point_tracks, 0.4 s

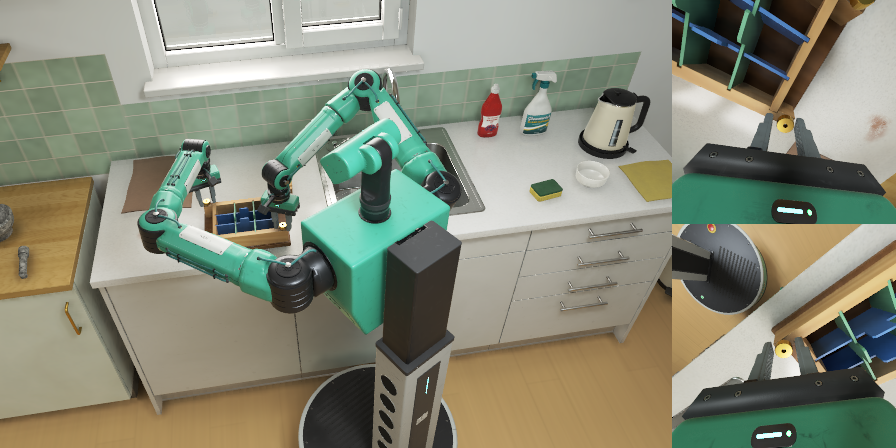R -170 5 1903, 2 72 69, -96 -19 22, 32. L -431 -78 1991, 2 72 70, -90 32 -30, 32. Base. Camera 1408, -2 -72 -70
0: (278.6, 196.2, 1.820)
1: (289.4, 226.0, 1.898)
2: (274.1, 222.9, 1.909)
10: (199.7, 171.8, 1.907)
11: (198.6, 202.0, 1.983)
12: (213.6, 197.2, 1.999)
base: (0.000, 0.000, 0.000)

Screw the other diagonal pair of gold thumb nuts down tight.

0: (278.4, 196.1, 1.820)
1: (289.9, 223.7, 1.904)
2: (273.6, 225.1, 1.901)
10: (199.5, 172.1, 1.908)
11: (199.8, 204.0, 1.977)
12: (211.9, 195.9, 2.005)
